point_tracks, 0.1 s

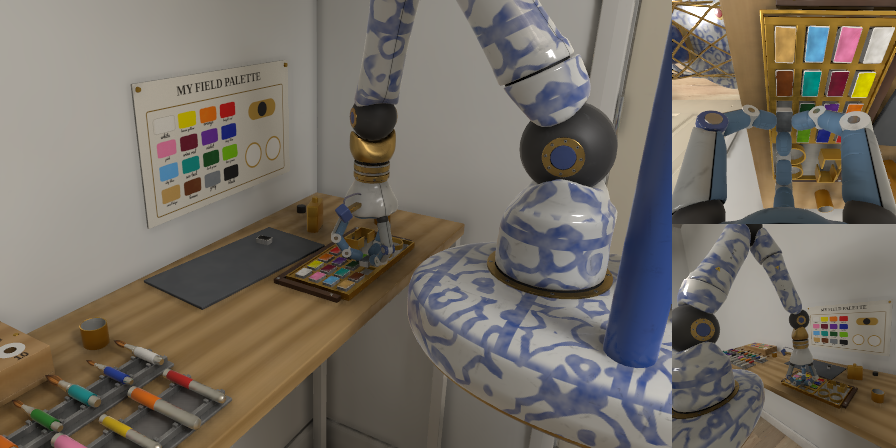R 57 62 1042, -1 93 37, -48 -33 81, 18, tips 0 -18 133, 15 10 133, -13 8 132. Base. Camera 474, 1 -93 -37
0: (369.8, 193.7, 0.997)
1: (373.4, 262.7, 1.026)
2: (362.0, 254.6, 1.057)
3: (0.000, -0.018, 0.133)
4: (0.015, 0.010, 0.133)
5: (-0.013, 0.008, 0.132)
base: (0.000, 0.000, 0.000)

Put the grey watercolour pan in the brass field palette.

0: (368.7, 200.5, 1.002)
1: (372.1, 268.7, 1.032)
2: (361.6, 261.2, 1.060)
3: (0.000, -0.017, 0.133)
4: (0.014, 0.009, 0.133)
5: (-0.012, 0.007, 0.132)
